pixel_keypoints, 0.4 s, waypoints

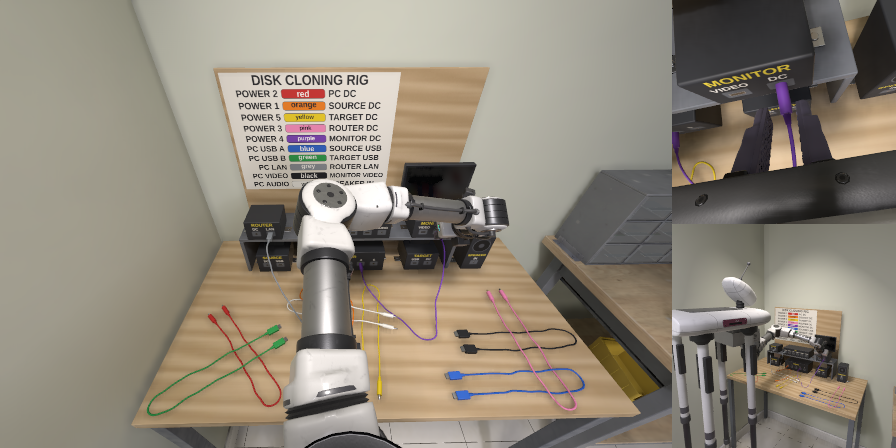R 318 34 745, -2 23 97, 100 -2 2, 23. Base. Camera 678, 0 -79 -61

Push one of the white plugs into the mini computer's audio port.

R615528378595540401612544384 B500500500
